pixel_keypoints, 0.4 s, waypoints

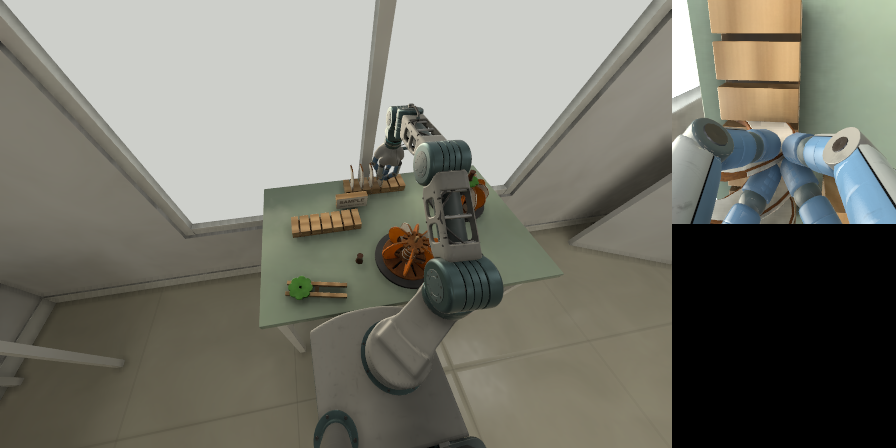R 198 -203 935, -2 51 86, -59 69 -42, 7, tips 0 -17 157, 12 0 159, 0 10 159, -17 0 158. Base. Camera 725, 0 -60 -80

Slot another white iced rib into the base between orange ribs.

R554379457549414459546417464t500504498i493500495m500491495r507500497 B500500500
